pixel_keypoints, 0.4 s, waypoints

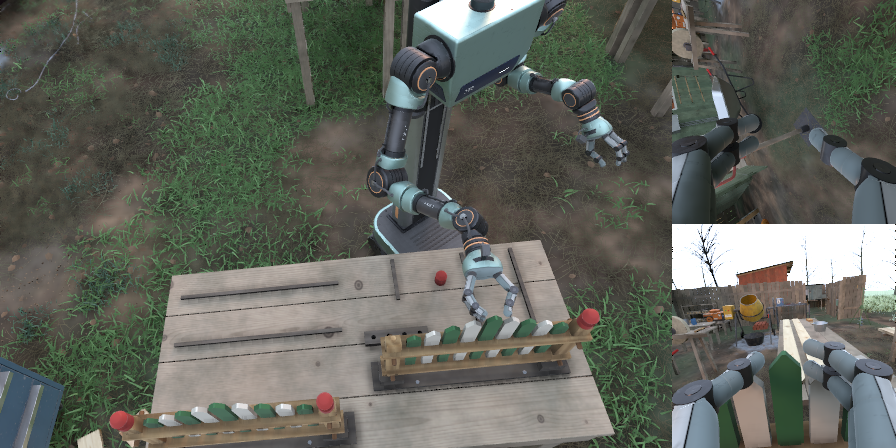R 348 192 990, 5 82 -57, -99 10 5, 37, tips 0 -28 145, 12 26 146, -12 26 146. L 860 -197 1408, 51 85 15, -30 2 95, 48, tips 0 33 145, 12 -32 146, -12 -32 146. Base. Camera 1323, -8 -56 -82

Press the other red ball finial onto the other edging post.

R639538522665604523637608523t500500500i500500500m500500500 L756354500763407497779402503t500500500i500499500m500500500 B500500500
